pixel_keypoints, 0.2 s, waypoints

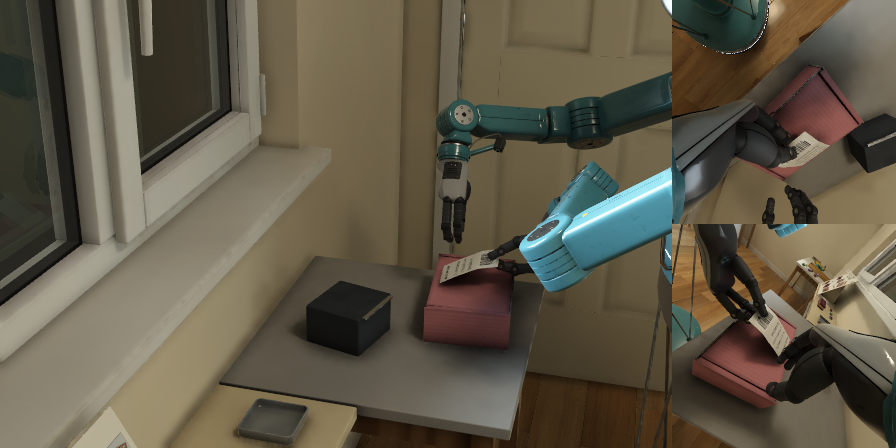R 237 14 1912, 8 93 37, -30 38 -88, 33, tips 15 23 124, 21 70 125, 4 71 125. L 295 64 1815, -93 16 32, -27 -89 -36, 0, tips 16 -40 124, 22 -51 125, 4 -52 125. Base. Camera 890, 0 -92 -39

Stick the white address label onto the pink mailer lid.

R617423500t500500500i500500500m500499500 L723538500658554503661567503t501492498i499506497m500502499
